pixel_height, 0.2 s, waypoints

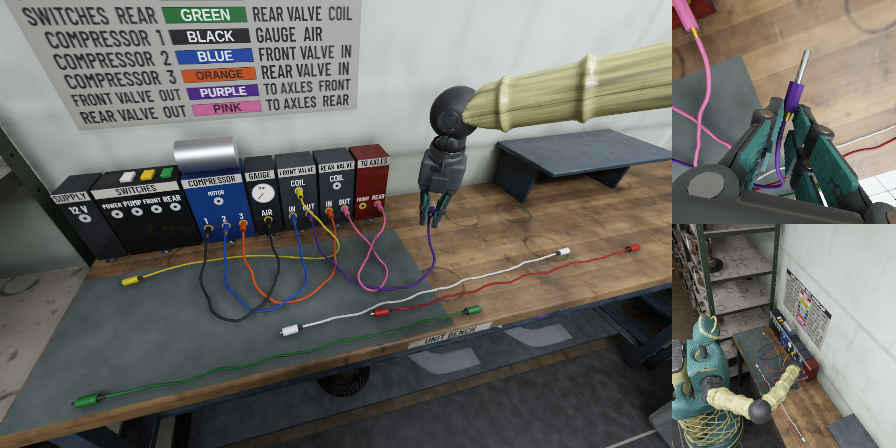R 216 384 517, 4 100 8, 93 -1 -37, 13. Head -4 39. Camera 499, 0 62 78, 100 0 0

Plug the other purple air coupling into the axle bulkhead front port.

R416212116500482501487
